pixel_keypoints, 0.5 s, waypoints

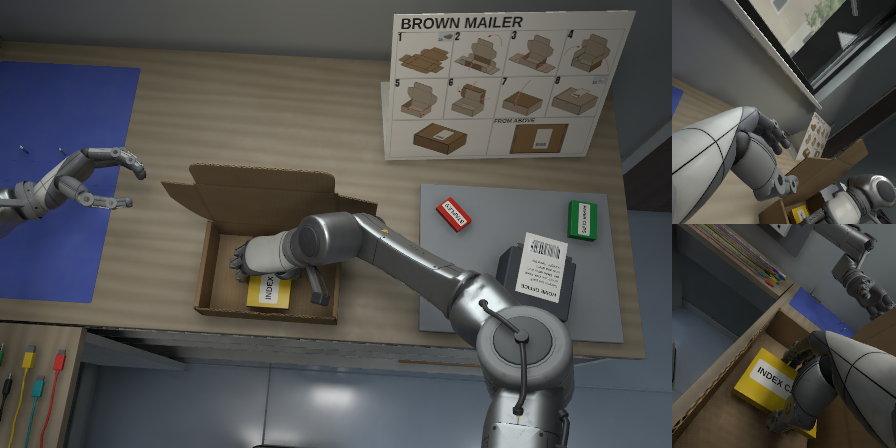R -122 97 1004, 0 33 94, -100 -7 2, 73, tips 11 6 134, 26 95 136, 7 95 135, -12 95 131. L -346 -65 902, 96 26 6, -22 92 -32, 42, tips 14 -22 134, 25 -80 135, 6 -80 135, -11 -80 131. Base. Camera 1882, 0 -33 -94

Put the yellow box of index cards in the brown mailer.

R428553513456581512415576512t500524498i498487500m500493500r500497500 L225412500289463501301418499t500500500i500500500m500500499r500500500 B500500500
